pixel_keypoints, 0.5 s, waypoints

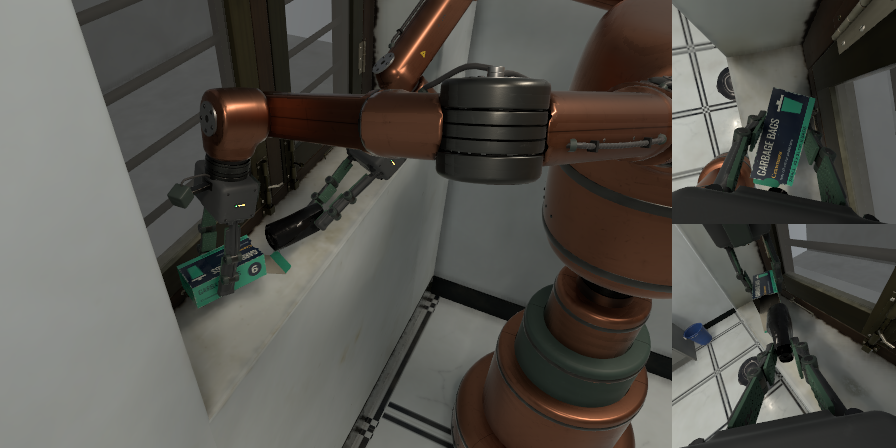R -29 -20 952, -67 74 2, -58 -53 62, 27. L -194 76 849, -20 83 51, -59 -52 62, 59. Camera 718, -1 -76 -65

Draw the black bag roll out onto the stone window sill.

R556373590516441603507425599 L410505537393572535412612538
